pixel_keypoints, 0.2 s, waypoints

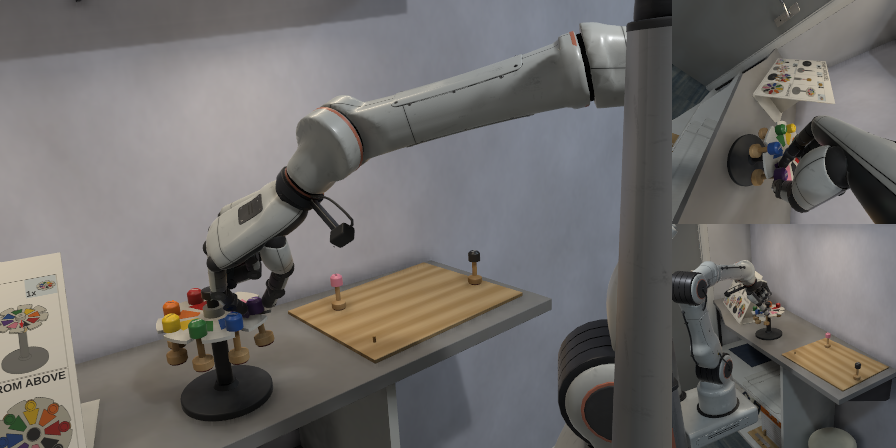R -117 115 819, 3 73 69, -99 13 -9, 6, tips 17 50 176, 23 91 177, 10 64 89, -15 61 79, -31 59 72. Base. Camera 469, -10 -96 -26

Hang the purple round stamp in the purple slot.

R408530499430612500410617500t500499500i499503500m500500500r500500500l501500500 B500500500
